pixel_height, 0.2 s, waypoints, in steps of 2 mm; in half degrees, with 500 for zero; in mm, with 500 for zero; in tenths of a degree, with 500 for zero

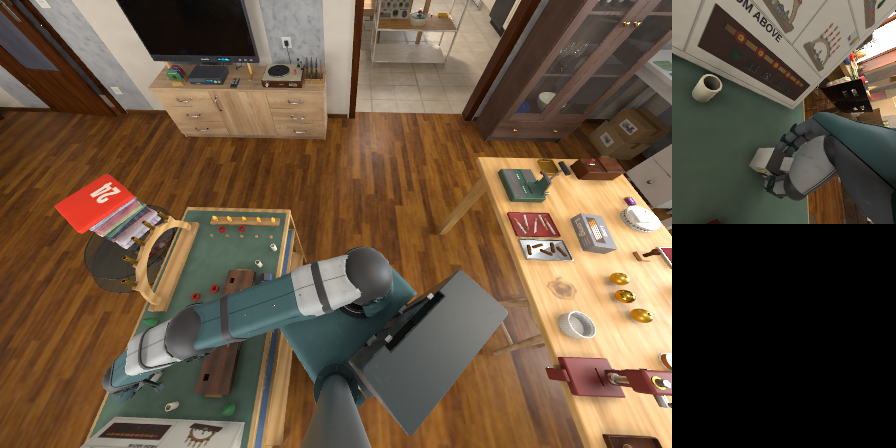R -633 904 -70, -12 93 34, -68 17 -71, 38, tips 15 20 124, 24 73 125, 6 73 125. Base. Camera 1711, 0 87 50, 100 0 0

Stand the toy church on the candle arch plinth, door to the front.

R145375404484525501499t500500500i500499500m500499500 B500500500
